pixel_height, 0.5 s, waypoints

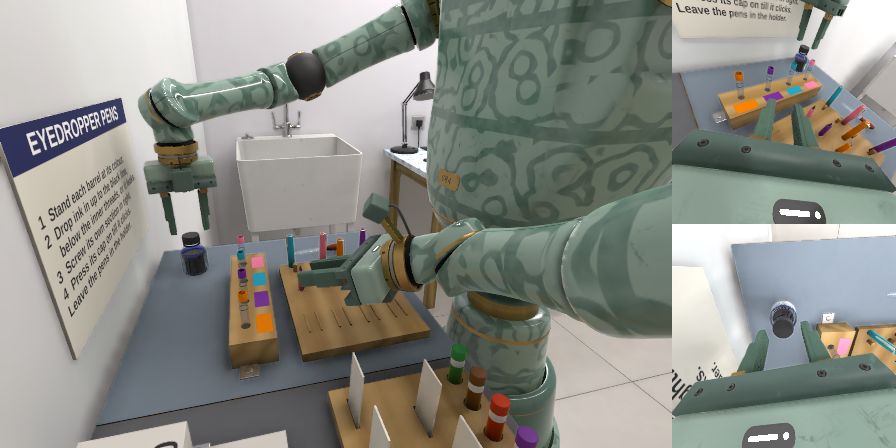R -272 268 631, 0 100 0, 91 0 42, 46. L -32 267 455, -84 34 42, 44 -1 90, 24. Base. Camera 367, 0 39 92, 100 0 0

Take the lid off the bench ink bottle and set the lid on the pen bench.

R189234079500500500500 L313272100 B500500500
